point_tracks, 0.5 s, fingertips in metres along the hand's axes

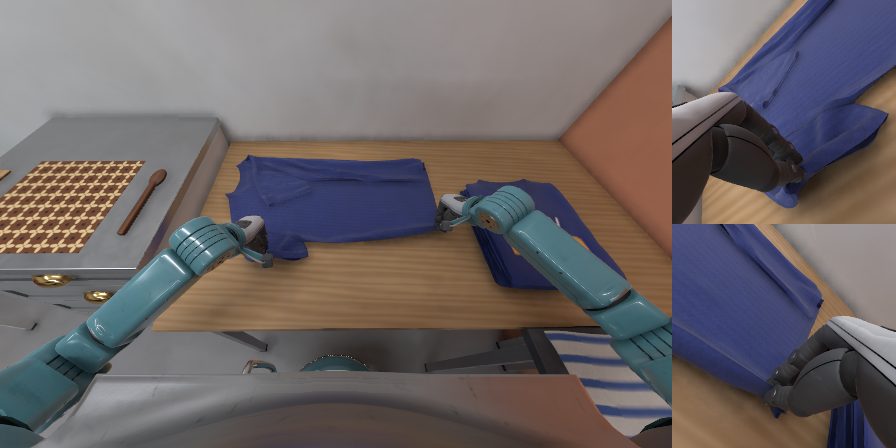R 294 1 633, 0 58 82, 0 -82 58, 0, tips 15 38 125, 22 50 125, 7 49 125. L -185 60 560, 0 58 82, 0 82 -58, 0, tips 15 -39 125, 22 -51 126, 6 -50 125. Base. Head 0 55. Camera 1355, 0 -57 -82
0: (457.9, 194.4, 0.535)
1: (440.0, 226.2, 0.627)
2: (438.1, 220.4, 0.639)
3 thumb: (0.015, 0.038, 0.125)
4 index: (0.022, 0.050, 0.125)
5 middle: (0.007, 0.049, 0.125)
10: (245.3, 218.6, 0.462)
11: (260.2, 250.7, 0.555)
12: (261.7, 243.7, 0.566)
13 thumb: (0.015, -0.039, 0.125)
14 index: (0.022, -0.051, 0.126)
15 middle: (0.006, -0.050, 0.125)
base: (0.000, 0.000, 0.000)
head: (0.001, 0.959)

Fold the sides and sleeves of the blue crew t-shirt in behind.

0: (458.8, 187.4, 0.531)
1: (440.6, 220.5, 0.623)
2: (438.7, 214.8, 0.635)
3 thumb: (0.020, 0.077, 0.104)
4 index: (0.018, 0.023, 0.112)
5 middle: (0.005, 0.039, 0.119)
10: (244.2, 197.8, 0.456)
11: (259.6, 231.9, 0.551)
12: (261.1, 225.1, 0.562)
13 thumb: (0.021, -0.078, 0.103)
14 index: (0.018, -0.024, 0.111)
15 middle: (0.005, -0.037, 0.118)
